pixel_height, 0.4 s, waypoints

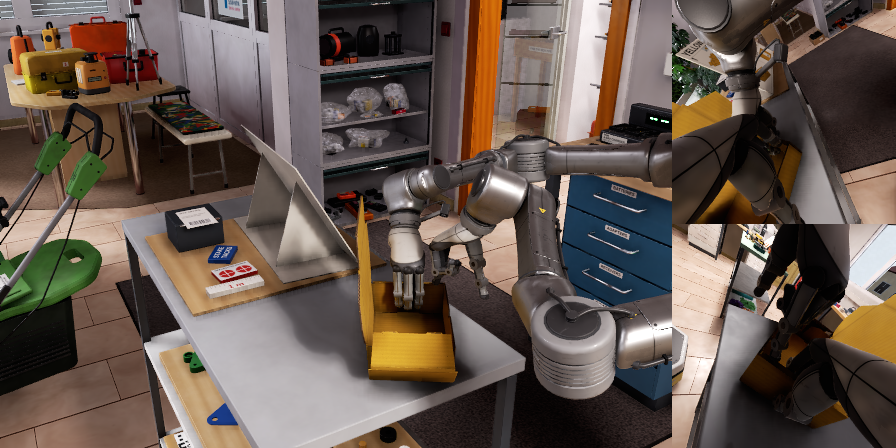R 143 663 1148, 0 100 -5, -8 -5 -100, 5, tips 17 41 133, 26 62 136, 6 63 135, -11 63 131. L 227 600 1096, 10 99 -11, 67 -15 -72, 72, tips 9 10 133, 16 -110 135, 7 -47 80, -11 -44 71. Base. Camera 692, -1 39 92, 100 2 0

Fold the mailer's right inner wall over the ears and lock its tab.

R412300028500500500502t500499500i500500499m500500499r500499499 L460276108496499497501t500500500i500498499m500500500r500500499 B500500500
